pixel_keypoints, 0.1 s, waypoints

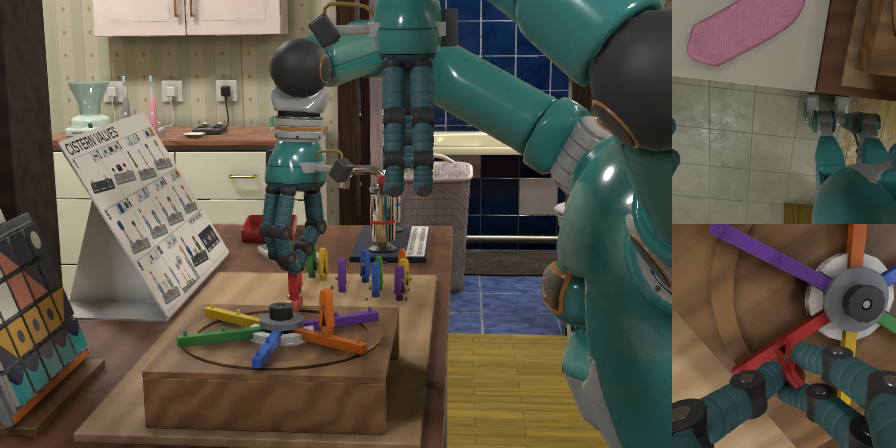R -51 44 1325, -4 99 13, -61 8 -79, 0, tips 0 -7 145, 12 12 147, -12 3 145. L 62 -52 934, 2 98 21, 5 -21 98, 126, tips 0 75 145, 12 -74 147, -12 -74 147. Base. Camera 466, -2 -98 -20

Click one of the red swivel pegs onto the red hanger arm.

R459408501461551501451554501t500514493i500482492m500496498 L569202500568393500570431500 B500500500
